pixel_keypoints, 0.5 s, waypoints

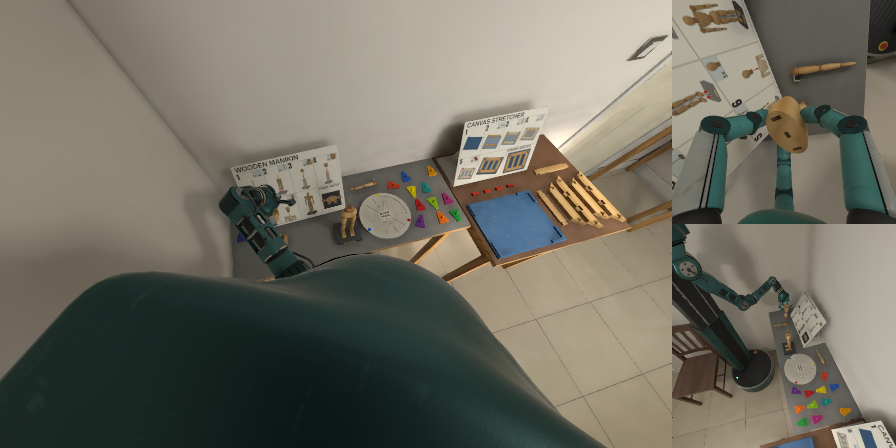R -242 -39 821, -9 31 95, -54 78 -31, 40, tips 0 -26 152, 27 15 152, -24 14 151. Base. Head 23 64. Camera 1704, 0 -45 -90

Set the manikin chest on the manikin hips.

R475410389482436401472448405t500513495i480488490m518494493 B500500500
